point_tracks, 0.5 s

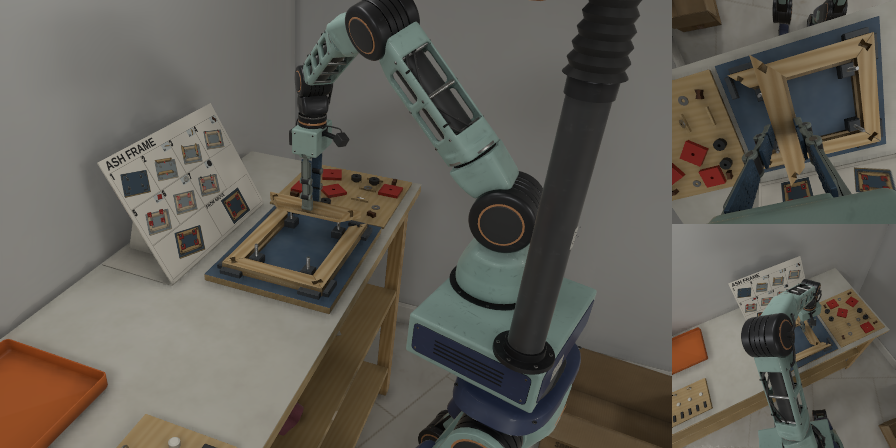R -58 -64 1402, -3 87 49, -36 45 -81, 35. Base. Camera 772, 4 -86 -50
0: (311.1, 149.0, 1.342)
1: (315.0, 191.4, 1.424)
2: (305.8, 201.0, 1.379)
base: (0.000, 0.000, 0.000)

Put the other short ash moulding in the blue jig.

0: (322.9, 149.2, 1.415)
1: (325.3, 189.9, 1.494)
2: (318.2, 197.7, 1.456)
